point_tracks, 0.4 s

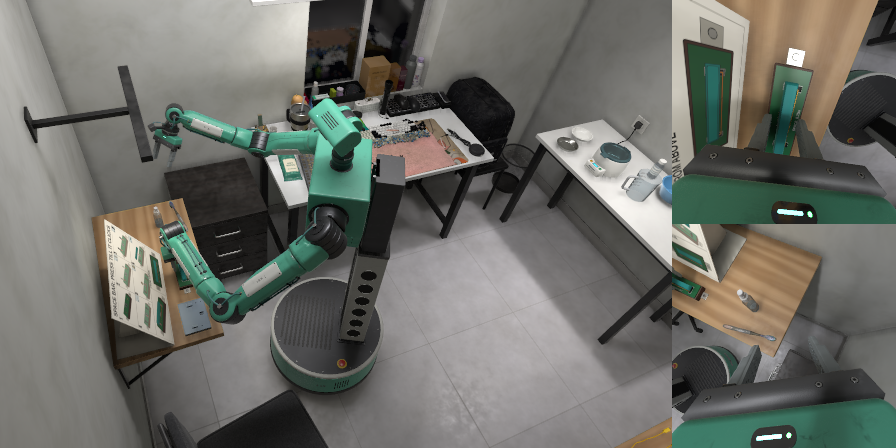R -732 -270 2058, -36 86 35, -84 -47 27, 70. L -610 166 1919, -10 65 75, 91 -24 33, 37. Base. Camera 2459, 11 -65 -75
0: (168.3, 132.7, 2.016)
1: (169.4, 163.7, 2.046)
2: (153.5, 154.5, 2.070)
10: (175.5, 246.6, 1.828)
11: (187.2, 263.4, 1.928)
12: (172.5, 267.3, 1.909)
base: (0.000, 0.000, 0.000)

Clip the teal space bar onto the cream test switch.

0: (168.3, 132.7, 2.016)
1: (169.4, 163.7, 2.047)
2: (153.5, 154.5, 2.071)
10: (178.3, 238.2, 1.799)
11: (190.8, 255.5, 1.902)
12: (170.8, 260.1, 1.874)
